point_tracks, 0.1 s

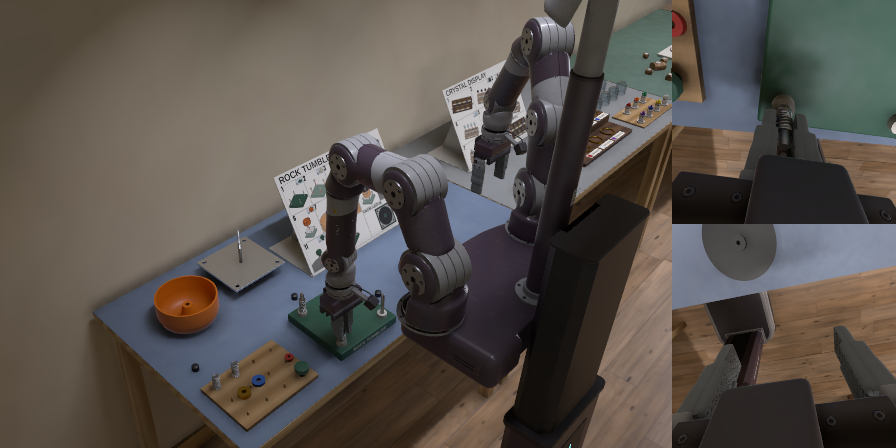R 394 -112 1759, 0 83 56, 70 -40 59, 94. L 15 255 1635, 4 82 58, 73 -41 54, 17. Base. Camera 1219, 0 -82 -57
0: (493.3, 138.2, 1.691)
1: (474.5, 187.9, 1.725)
2: (499.5, 171.8, 1.792)
10: (339.8, 290.9, 1.565)
11: (346.9, 325.0, 1.644)
12: (335.8, 332.6, 1.625)
base: (0.000, 0.000, 0.000)

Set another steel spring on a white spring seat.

0: (493.3, 138.2, 1.691)
1: (474.5, 187.9, 1.725)
2: (499.4, 171.8, 1.793)
10: (339.7, 291.4, 1.566)
11: (345.9, 326.1, 1.644)
12: (336.9, 332.3, 1.628)
